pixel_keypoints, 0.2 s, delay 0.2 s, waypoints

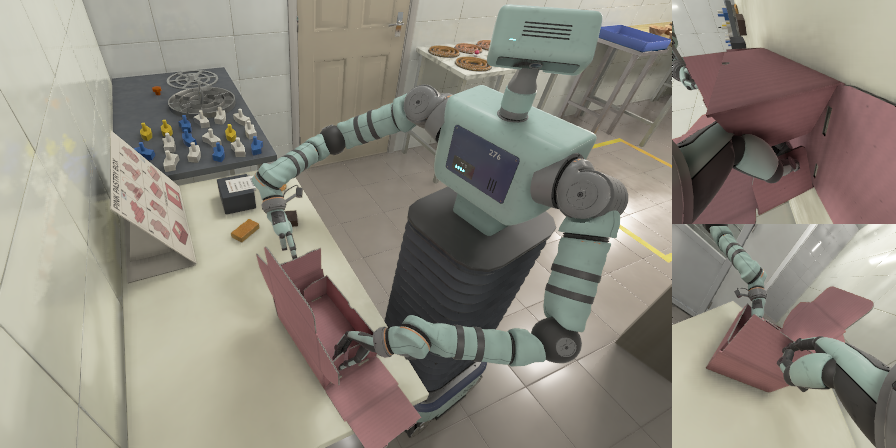R -129 74 1014, 11 88 46, 21 43 -88, 0, tips 28 65 79, 25 92 102, 4 34 54. L 8 330 891, -63 77 8, 60 55 -58, 0, tips 13 -31 104, 17 -41 104, 6 -40 105. Base. Camera 871, 5 -74 -67

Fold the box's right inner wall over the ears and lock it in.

R447489478452546483455550485t500500500i499501499m500500500 L536654513505714507500705507t503471485i498516491m498509494 B500500500
